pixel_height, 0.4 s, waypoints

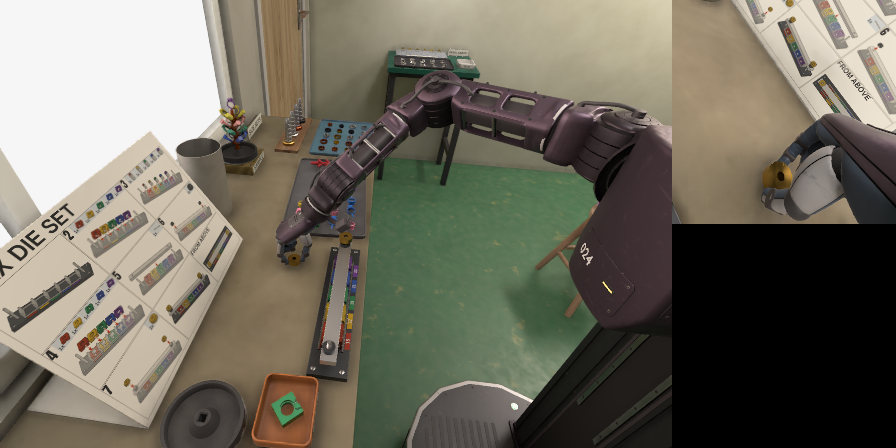R -76 554 559, 0 100 0, -96 0 -26, 12, tips 13 21 104, 13 56 105, 5 36 59, -8 34 52, -17 33 47. Camera 568, 2 63 78, 100 -3 0

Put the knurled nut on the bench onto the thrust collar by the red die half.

R295257042500492500488t501512497i501488497m500500495r500500497l500500497
